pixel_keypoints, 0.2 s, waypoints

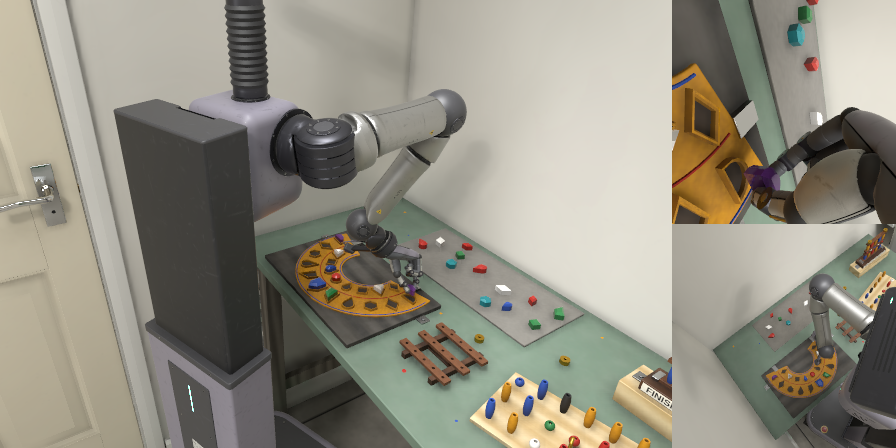R 176 147 1208, 26 96 8, 83 -26 49, 4, tips 13 27 104, 13 50 105, 6 37 53, -8 36 47. Base. Camera 1527, 1 -87 -49

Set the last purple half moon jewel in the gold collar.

R561518501571594503576590500t501512496i502488496m500499501r500500500 B500500500
